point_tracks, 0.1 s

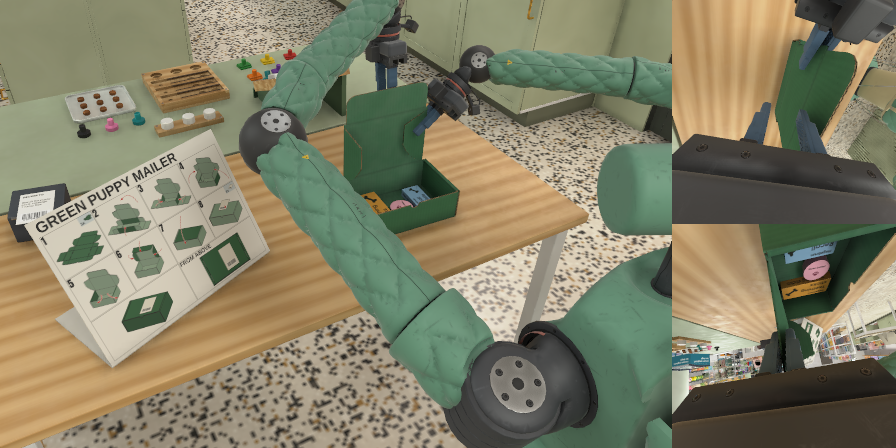R 196 -231 1468, -68 72 13, 46 56 -69, 7. L 119 -313 1420, 6 86 50, 44 43 -79, 37. Base. Camera 910, 0 -78 -62
0: (450.8, 90.8, 1.452)
1: (412.7, 125.2, 1.477)
2: (418.8, 130.3, 1.459)
10: (384.4, 37.9, 1.360)
11: (391.8, 92.9, 1.398)
12: (379.6, 86.8, 1.443)
base: (0.000, 0.000, 0.000)

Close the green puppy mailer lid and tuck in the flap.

0: (451.6, 90.8, 1.453)
1: (414.2, 125.7, 1.475)
2: (418.7, 129.4, 1.462)
10: (385.7, 37.8, 1.361)
11: (393.0, 92.8, 1.399)
12: (380.8, 86.7, 1.443)
